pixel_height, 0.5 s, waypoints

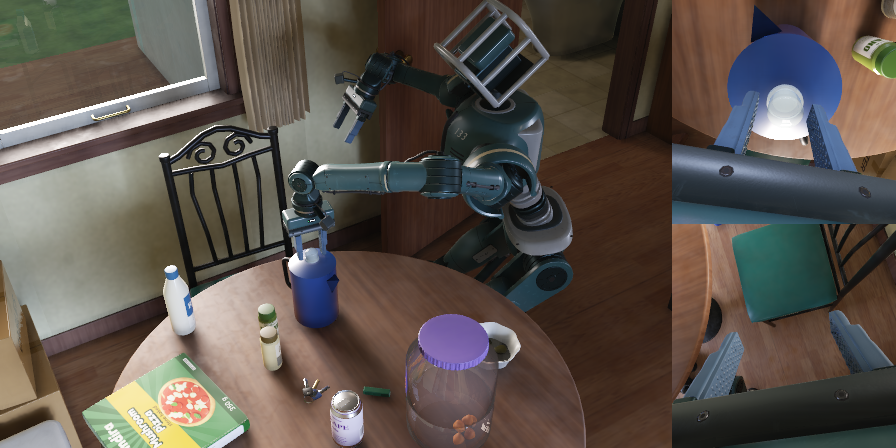R -33 1072 1872, -50 84 -19, -36 -1 93, 80. L -114 1120 1396, 0 100 -1, -94 -1 -34, 46. Base. Camera 1317, -3 60 80, 100 5 0

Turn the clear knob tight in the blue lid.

R342130245 L310251197500500500458 B500500500
